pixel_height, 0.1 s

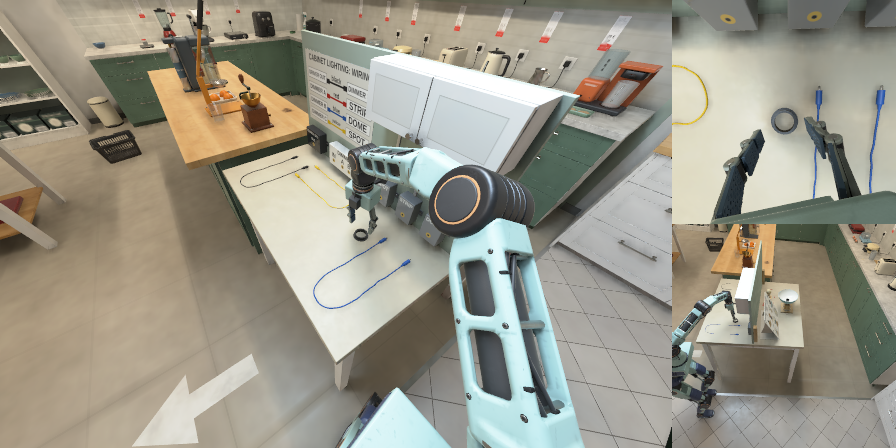R 93 593 556, 7 99 10, 76 1 -65, 72. Base. Head 48 47. Camera 669, 0 73 68, 100 0 0

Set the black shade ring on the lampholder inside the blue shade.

R361226054 E500500
